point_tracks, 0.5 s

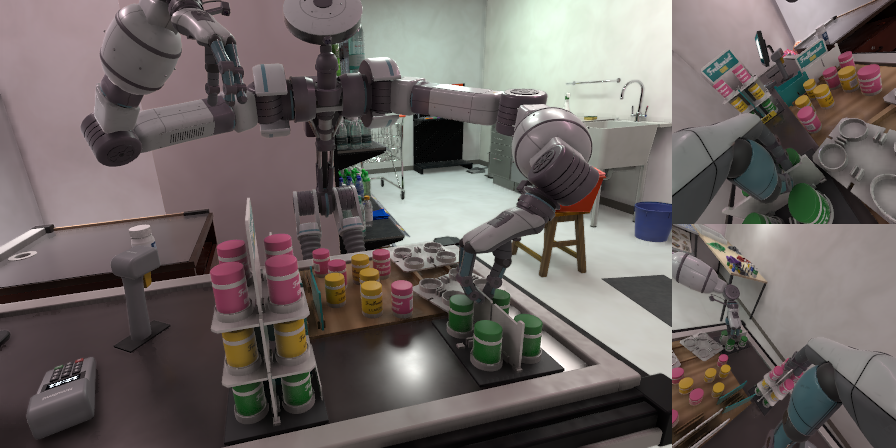R -225 -255 757, 7 95 31, 58 22 -78, 119, tips 21 -14 152, 30 130 154, 6 130 155. L 284 128 734, 1 96 28, 99 -5 14, 5, tips 22 -46 153, 30 -71 154, 6 -71 155. Camera 469, -7 -95 -31
0: (212.4, 29.1, 0.720)
1: (211.3, 97.0, 0.812)
2: (235.8, 93.8, 0.703)
3: (0.021, -0.014, 0.152)
4: (0.030, 0.130, 0.154)
5: (0.006, 0.130, 0.155)
10: (487.5, 229.7, 0.700)
11: (487.4, 288.4, 0.735)
12: (475.3, 289.4, 0.732)
13: (0.022, -0.046, 0.153)
14: (0.030, -0.071, 0.154)
15: (0.006, -0.071, 0.155)

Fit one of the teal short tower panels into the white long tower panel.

0: (212.4, 29.0, 0.720)
1: (211.3, 97.0, 0.812)
2: (235.8, 93.8, 0.703)
10: (478.6, 215.3, 0.696)
11: (480.6, 274.9, 0.731)
12: (464.9, 276.1, 0.727)
13: (0.022, -0.041, 0.153)
14: (0.029, -0.074, 0.154)
15: (0.006, -0.075, 0.155)
